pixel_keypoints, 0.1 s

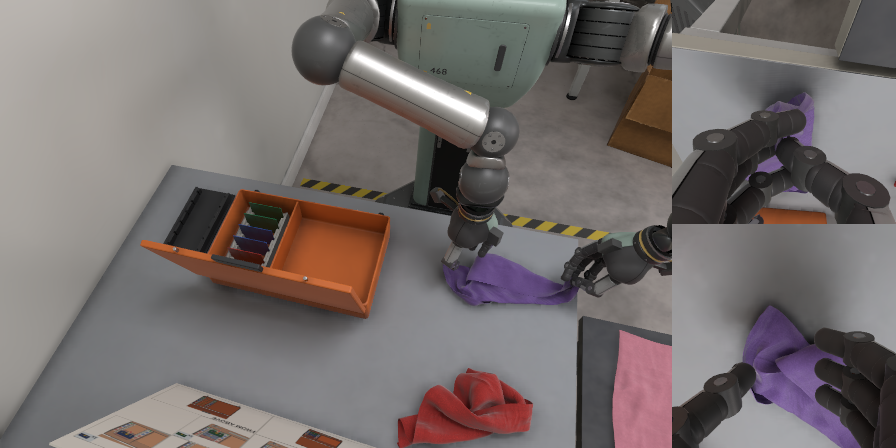R 255 60 913, 10 56 82, 71 -62 33, 41, tips 0 -29 145, 23 30 146, 0 29 146, -23 30 147. L 462 104 874, -33 44 84, -22 83 -52, 0, tips 0 4 144, 23 5 144, 0 -10 149, -23 4 144. Base. Camera 896, -9 -55 -83

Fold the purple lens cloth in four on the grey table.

R636494508615559508638530507t500498500i500500500m500501500r500501501 L793544500t500489494i500500500m500515494r500499500 B500500500
